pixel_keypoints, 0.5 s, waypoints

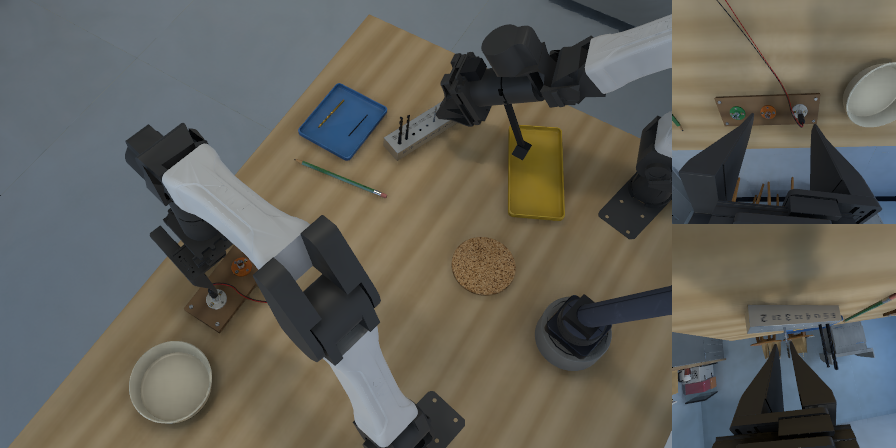R 183 -190 1177, -72 -4 69, -43 81 -39, 16. L -145 66 998, 4 45 89, -74 62 -28, 75. Camera 1018, -4 -46 -89

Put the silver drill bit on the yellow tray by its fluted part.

R664327507606320507597347505
